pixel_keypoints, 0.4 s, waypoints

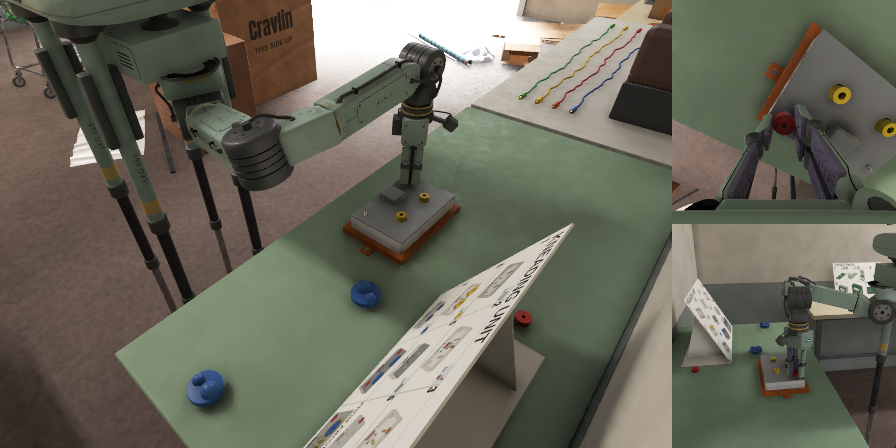R 170 -118 962, 4 75 66, -18 65 -73, 25. Base. Camera 622, -3 -75 -66

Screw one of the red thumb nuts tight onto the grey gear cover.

R578353504575418499571430508 B500500500
